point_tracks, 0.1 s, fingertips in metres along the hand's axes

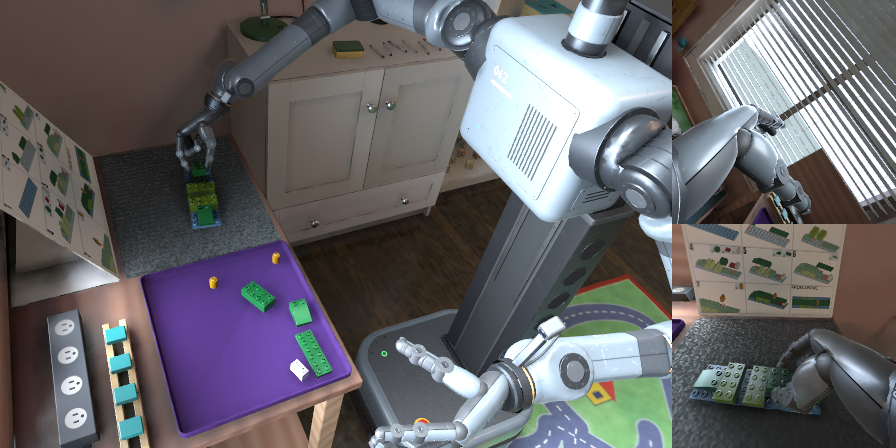R -328 -142 1230, 7 96 27, -100 8 -2, 13, tips 15 26 123, 25 66 124, 6 45 63, -14 43 56. L 71 195 606, -95 -28 11, 28 -71 65, 96, tips 17 13 122, 29 -106 123, 6 -107 125, -18 -107 121. Base. Camera 849, 10 -71 -70
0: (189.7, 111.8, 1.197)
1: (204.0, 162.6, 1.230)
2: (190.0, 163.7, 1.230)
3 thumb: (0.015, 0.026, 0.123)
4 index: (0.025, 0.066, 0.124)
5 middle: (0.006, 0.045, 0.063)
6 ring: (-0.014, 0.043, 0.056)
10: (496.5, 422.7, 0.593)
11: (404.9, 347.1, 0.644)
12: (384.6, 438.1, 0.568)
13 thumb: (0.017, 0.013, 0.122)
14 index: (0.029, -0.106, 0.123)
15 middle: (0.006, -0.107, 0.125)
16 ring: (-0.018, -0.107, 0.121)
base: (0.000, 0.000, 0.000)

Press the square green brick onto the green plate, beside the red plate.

0: (189.5, 114.8, 1.203)
1: (201.6, 165.5, 1.236)
2: (193.0, 166.2, 1.235)
3 thumb: (0.022, 0.055, 0.113)
4 index: (0.023, 0.038, 0.112)
6 ring: (-0.013, 0.043, 0.056)
10: (497.0, 423.0, 0.593)
11: (405.3, 347.4, 0.643)
12: (385.0, 438.5, 0.568)
